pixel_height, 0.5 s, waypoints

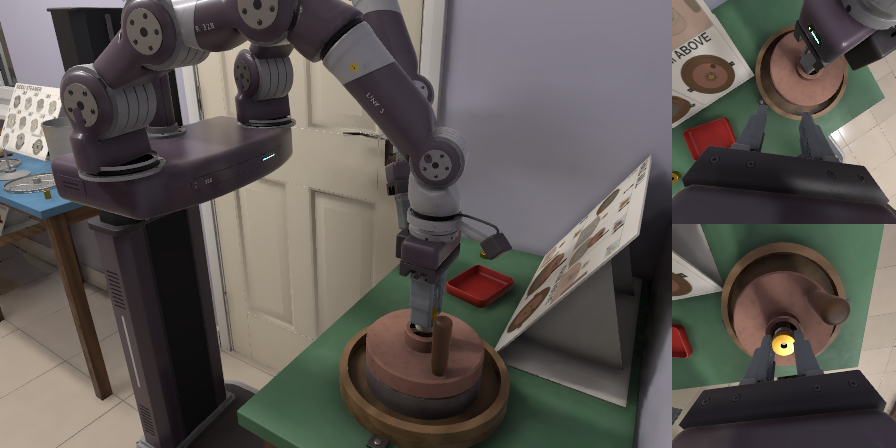R 123 382 553, -1 100 0, -54 0 -84, 29. L 139 324 673, 10 91 -40, -97 1 -23, 46. Base. Camera 515, -1 41 91, 100 1 0

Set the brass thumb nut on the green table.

R426307137500500500471 L424236191 B500500500
